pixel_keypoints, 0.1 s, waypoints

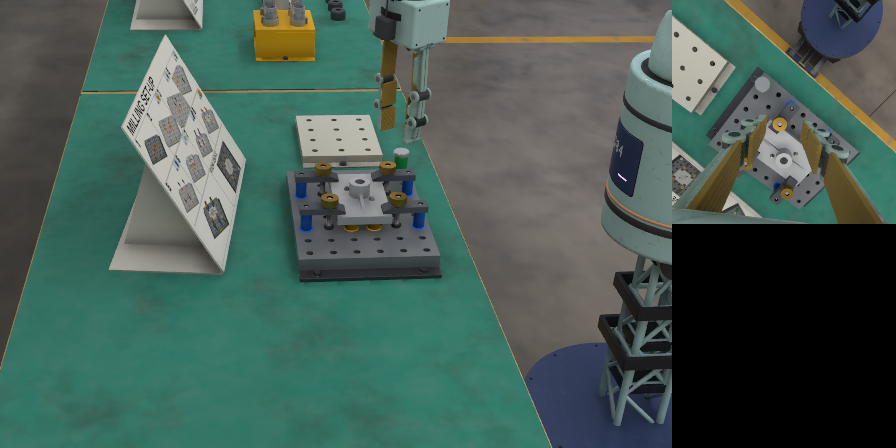R 114 -182 1781, -4 86 50, 61 42 -67, 57. Camera 904, 3 -86 -50

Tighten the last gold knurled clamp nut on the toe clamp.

R577223490550308489593329492
